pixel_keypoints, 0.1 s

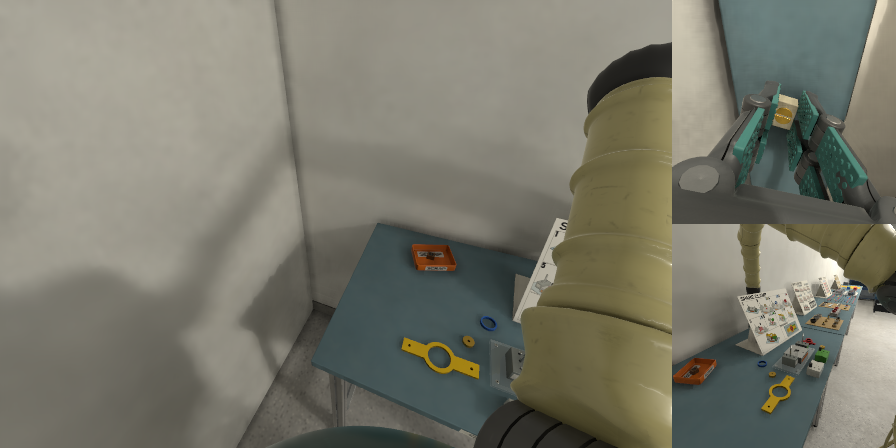R 809 163 813, 6 74 67, -67 53 -52, 19. Base. Camera 700, -2 -77 -64

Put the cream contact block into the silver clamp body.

R796530475769567475768576481 B500500500
